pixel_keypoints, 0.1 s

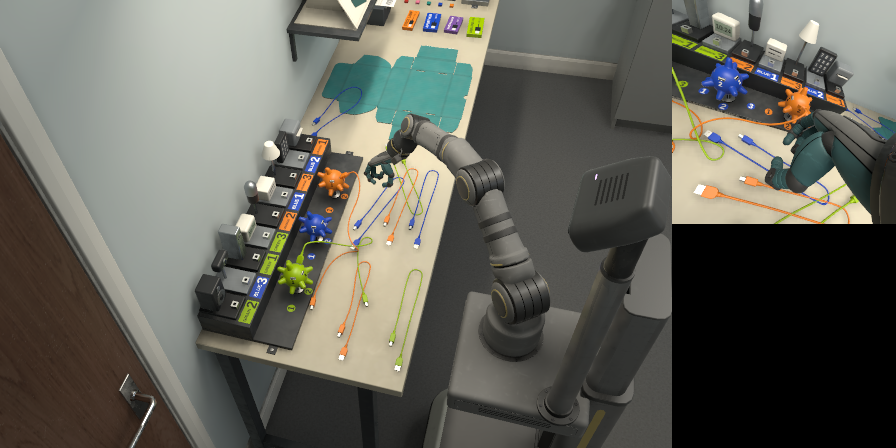R 121 -105 1854, 4 88 47, -79 -27 55, 12, tips 15 22 91, 14 57 91, 5 36 63. Base. Camera 1491, -7 -64 -77

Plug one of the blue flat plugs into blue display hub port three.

R547408522549462534539456531t500500500i500500500m500500500 B500500500
